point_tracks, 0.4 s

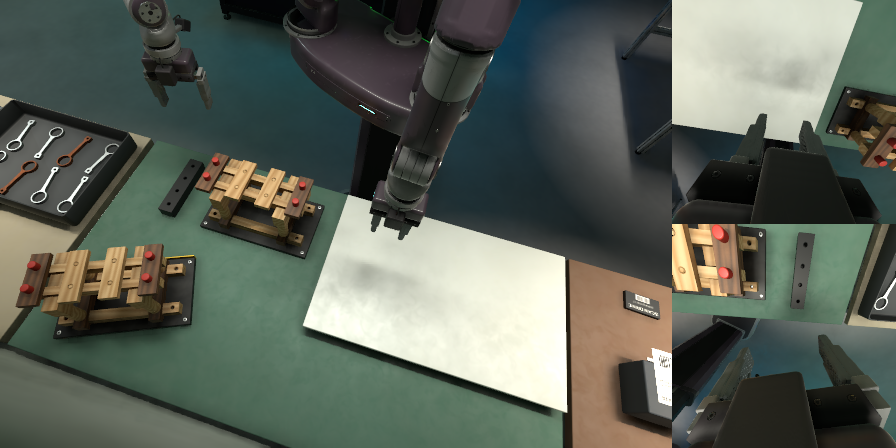R -355 -292 823, -5 48 88, -100 -5 -2, 94. L 111 8 730, -6 47 88, -95 -28 9, 48. Base. Camera 819, 5 -47 -88
0: (165.7, 53.4, 0.718)
1: (209.2, 100.8, 0.825)
2: (160.8, 97.9, 0.822)
10: (400.4, 196.1, 0.624)
11: (372.1, 222.3, 0.733)
12: (403.5, 231.6, 0.727)
base: (0.000, 0.000, 0.000)

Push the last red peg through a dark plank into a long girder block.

0: (165.0, 51.6, 0.719)
1: (208.5, 98.9, 0.827)
2: (159.9, 95.8, 0.823)
10: (400.4, 196.2, 0.624)
11: (372.2, 222.4, 0.733)
12: (403.5, 231.6, 0.727)
base: (0.000, 0.000, -0.001)
